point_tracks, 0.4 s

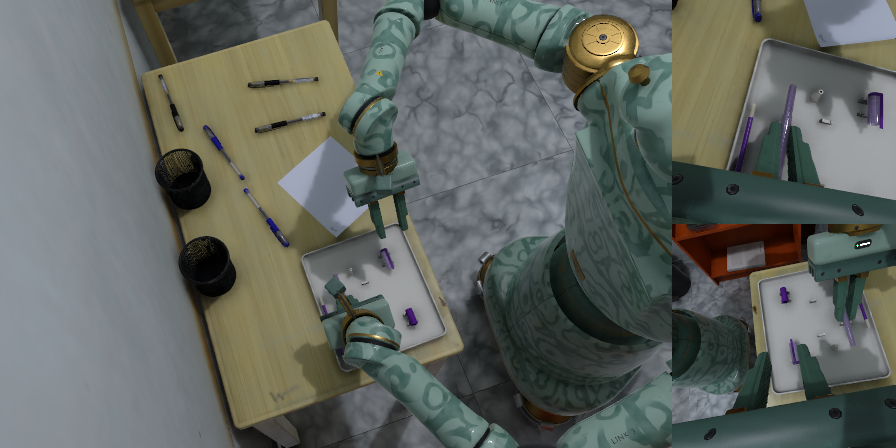R 94 4 1115, 22 81 55, -93 34 -13, 30. L 18 143 1170, -17 -19 97, 94 -33 10, 10. Base. Camera 1160, -3 -38 -92
0: (377.7, 164.7, 1.049)
1: (404.0, 220.2, 1.119)
2: (377.0, 230.2, 1.112)
10: (359.3, 326.1, 1.054)
11: (353.1, 300.2, 1.172)
12: (337.5, 305.9, 1.169)
base: (0.000, 0.000, 0.000)

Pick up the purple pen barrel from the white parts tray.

0: (378.0, 166.2, 1.049)
1: (404.4, 221.5, 1.118)
2: (377.4, 231.6, 1.112)
10: (354.7, 331.9, 1.016)
11: (346.1, 299.9, 1.131)
12: (335.1, 303.7, 1.129)
